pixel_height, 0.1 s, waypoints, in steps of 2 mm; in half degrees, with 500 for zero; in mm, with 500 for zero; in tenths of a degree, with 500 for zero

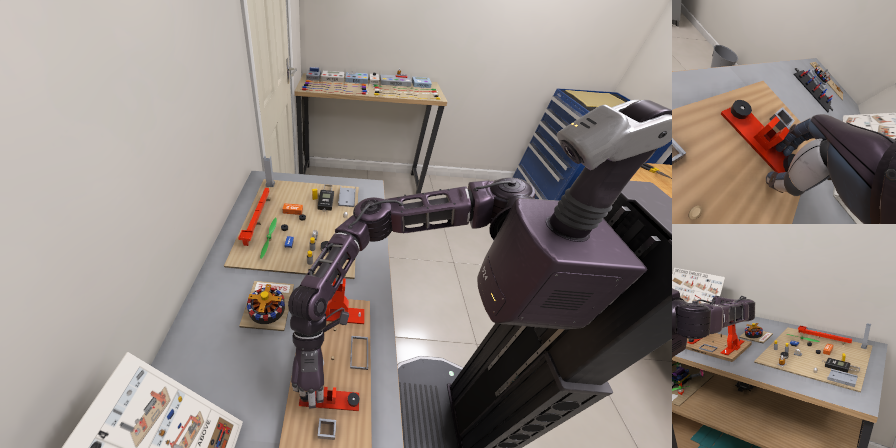R -15 721 270, 0 100 0, 7 0 -100, 28, tips 13 20 104, 20 59 105, 6 62 106, -8 34 55, -18 33 50. Base. Camera 1614, 3 66 75, 100 -4 0

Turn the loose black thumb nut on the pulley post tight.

R305387446499502500498t500500500i500500500m500497499r500500500l500500500 B500500500
